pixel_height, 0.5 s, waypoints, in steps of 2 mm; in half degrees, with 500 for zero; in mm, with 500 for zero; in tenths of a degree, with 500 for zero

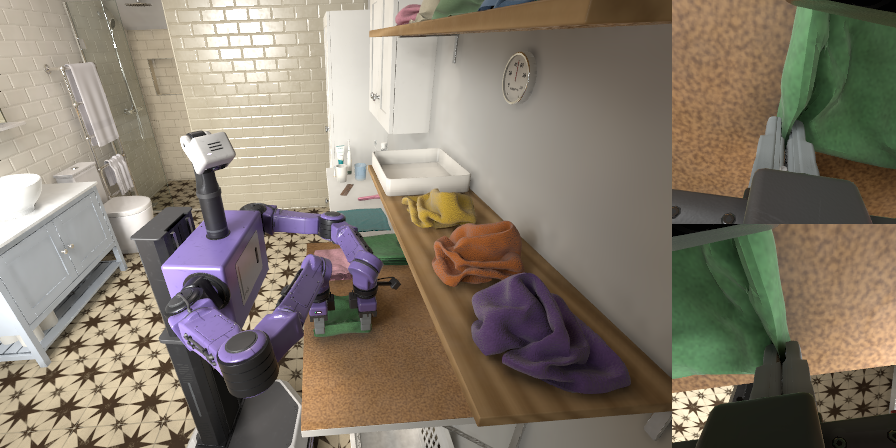R -73 743 746, -1 100 2, 7 2 -100, 5. L 61 742 756, 0 100 2, -7 -2 100, 7. Base. Camera 1647, -2 47 88, 100 3 0

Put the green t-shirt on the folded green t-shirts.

R311274532459445486499 L350258532459445487498 B500500500
